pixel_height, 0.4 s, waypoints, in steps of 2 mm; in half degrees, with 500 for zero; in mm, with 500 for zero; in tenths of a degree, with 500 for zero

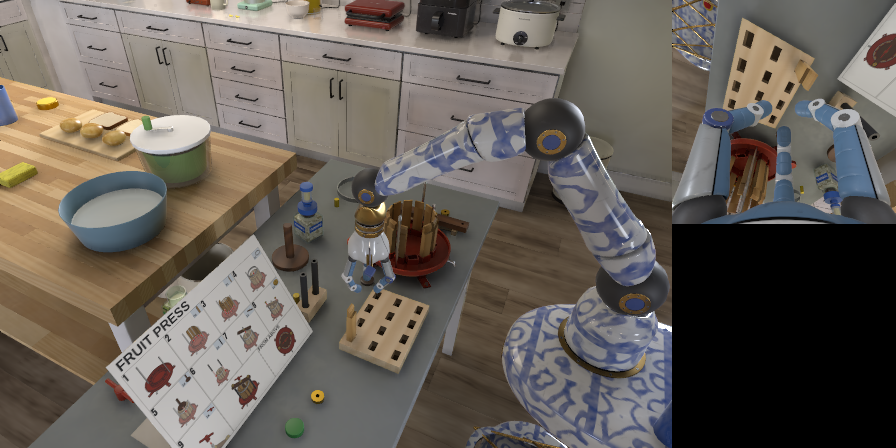R 62 749 761, 0 100 -1, -85 1 53, 31, tips 0 -24 146, 20 12 146, -20 12 146. Base. Camera 1703, -1 61 79, 100 1 0

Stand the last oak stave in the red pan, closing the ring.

R347295469500491501500t500500500i500500500m500500500 B500500500
